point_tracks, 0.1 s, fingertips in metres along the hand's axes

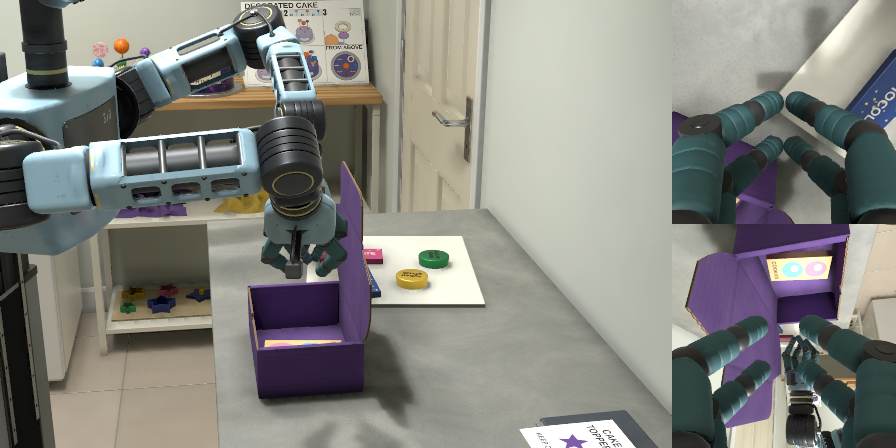R -36 40 1222, 6 50 86, -100 0 7, 20, tips 19 -18 131, 19 18 131, -19 18 131, -19 -18 131. L -52 45 1603, 0 94 34, 78 -22 58, 0, tips 19 9 131, 19 -8 131, -19 -8 131, -19 8 131. Base. Camera 679, 0 -94 -34
0: (297.2, 205.3, 1.119)
1: (322.4, 254.7, 1.221)
2: (290.7, 254.6, 1.224)
3 thumb: (0.019, -0.018, 0.131)
4 index: (0.019, 0.018, 0.131)
5 middle: (-0.019, 0.018, 0.131)
6 ring: (-0.019, -0.018, 0.131)
10: (302.4, 181.1, 1.562)
11: (308.5, 248.9, 1.609)
12: (298.6, 251.8, 1.597)
13 thumb: (0.019, 0.009, 0.131)
14 index: (0.019, -0.008, 0.131)
15 middle: (-0.019, -0.008, 0.131)
16 ring: (-0.019, 0.008, 0.131)
base: (0.000, 0.000, 0.000)

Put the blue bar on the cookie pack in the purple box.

0: (297.3, 205.3, 1.119)
1: (322.5, 254.8, 1.221)
2: (290.8, 254.7, 1.224)
10: (311.3, 181.3, 1.577)
11: (326.9, 246.5, 1.632)
12: (299.1, 253.3, 1.605)
13 thumb: (0.019, 0.031, 0.131)
14 index: (0.019, -0.031, 0.131)
15 middle: (-0.019, -0.031, 0.131)
16 ring: (-0.019, 0.031, 0.131)
